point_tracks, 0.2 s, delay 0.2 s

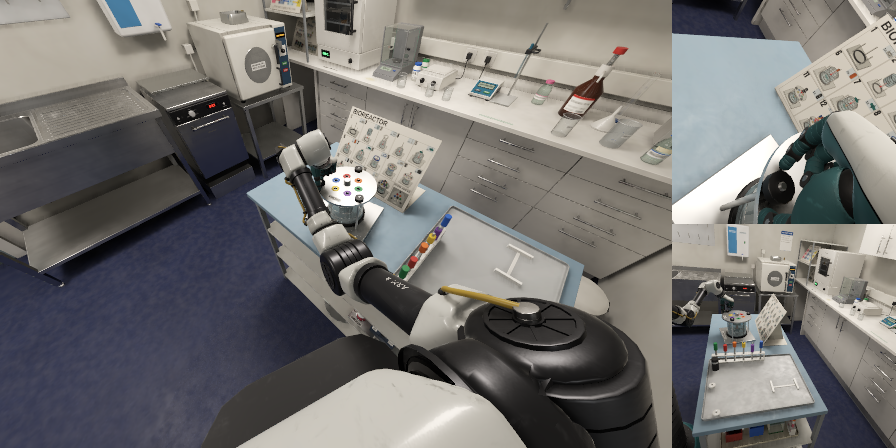R -54 -148 785, 0 64 76, 14 -76 64, 24, tips 15 20 124, 15 74 125, 6 44 70, -10 40 61, -22 40 55. Base. Head -25 50. Camera 688, 0 -64 -77
0: (317.5, 150.1, 0.693)
1: (318.4, 184.8, 0.771)
2: (320.7, 176.7, 0.799)
3: (0.015, 0.020, 0.124)
4: (0.015, 0.074, 0.125)
5: (0.006, 0.044, 0.070)
6: (-0.010, 0.040, 0.061)
7: (-0.022, 0.040, 0.055)
base: (0.000, 0.000, 0.000)
head: (-0.437, 0.871)

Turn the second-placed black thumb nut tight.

0: (317.5, 150.0, 0.693)
1: (322.0, 184.2, 0.772)
2: (317.5, 177.0, 0.798)
4: (0.015, 0.073, 0.125)
5: (0.006, 0.043, 0.075)
6: (-0.010, 0.041, 0.066)
7: (-0.021, 0.039, 0.060)
head: (-0.435, 0.872)
